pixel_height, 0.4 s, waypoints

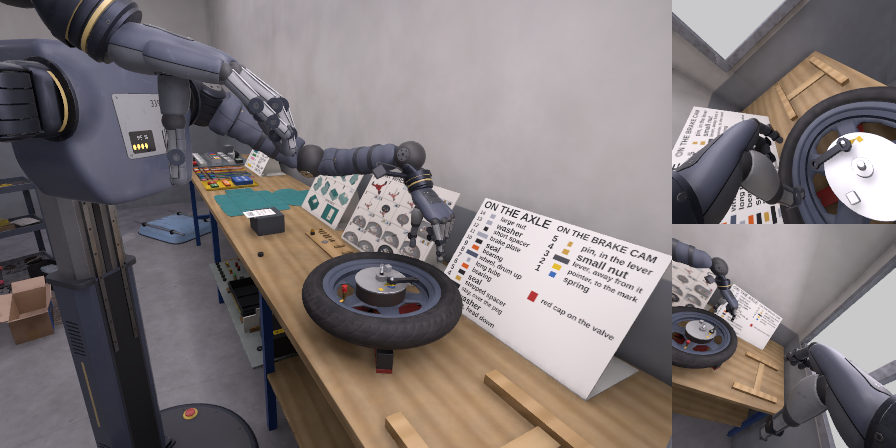R -108 64 382, 25 97 7, 93 -26 27, 96, tips 15 -11 124, 21 103 125, 4 105 126, -13 105 122, -28 103 103. L 213 330 765, -1 100 0, -47 -1 88, 49, tips 17 -5 124, 14 -94 125, 6 -43 74, -9 -41 66, -21 -39 59. Base. Camera 523, 1 34 94, 100 -2 0

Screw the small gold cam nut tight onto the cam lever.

R231157459t500500500i500502500m501500500r500501500l500500500 L424248193500500500521t498517499i501488499m500500499r500500500l500500499
